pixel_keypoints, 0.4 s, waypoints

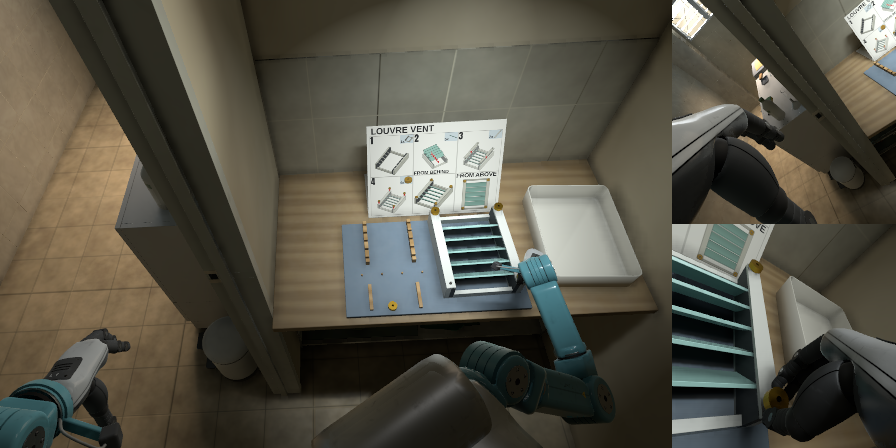R 511 142 1245, 3 57 82, 56 -69 46, 19, tips 13 29 124, 21 64 125, 4 63 125. L -308 227 634, 4 57 82, 18 80 -57, 96, tips 15 12 123, 21 -106 124, 4 -106 125. Base. Camera 1216, -4 -57 -82

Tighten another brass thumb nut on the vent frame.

R697541500681585498685565502t500498499i500504500m500502499 L237697501276806501284681500 B500500500
